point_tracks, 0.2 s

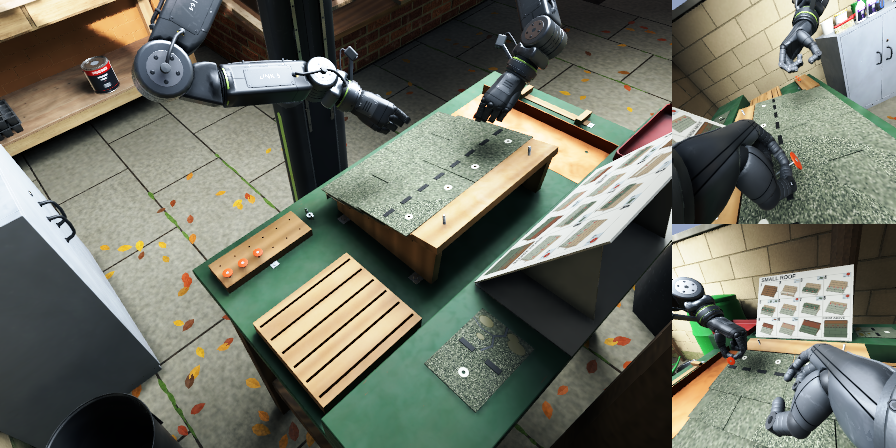R 139 -235 974, 63 7 77, 62 54 -56, 14, tips 14 21 90, 14 58 92, 6 36 62, -8 34 55, -17 33 50. L 331 -238 1021, -15 55 82, 64 -57 51, 0, tips 15 -32 90, 16 -43 91, 5 -37 54, -9 -35 49, -18 -34 44. Base. Camera 1625, -8 -64 -76
0: (367.0, 99.8, 0.882)
1: (393.5, 112.2, 0.984)
2: (404.4, 118.5, 0.965)
3: (0.014, 0.021, 0.090)
4: (0.014, 0.058, 0.092)
5: (0.006, 0.036, 0.062)
6: (-0.008, 0.034, 0.055)
7: (-0.017, 0.033, 0.050)
10: (504.0, 75.7, 0.923)
11: (481.9, 117.0, 1.026)
12: (477.7, 121.0, 1.016)
13: (0.015, -0.032, 0.090)
14: (0.016, -0.043, 0.091)
15: (0.005, -0.037, 0.054)
16: (-0.009, -0.035, 0.049)
17: (-0.018, -0.034, 0.044)
base: (0.000, 0.000, 0.000)

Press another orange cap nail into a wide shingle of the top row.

0: (372.6, 102.3, 0.897)
1: (398.1, 114.4, 0.999)
2: (409.0, 120.7, 0.980)
3: (0.013, 0.021, 0.091)
5: (0.005, 0.036, 0.062)
10: (498.7, 75.8, 0.928)
11: (471.8, 117.5, 1.027)
12: (469.1, 121.6, 1.015)
13: (0.015, -0.036, 0.088)
14: (0.017, -0.039, 0.089)
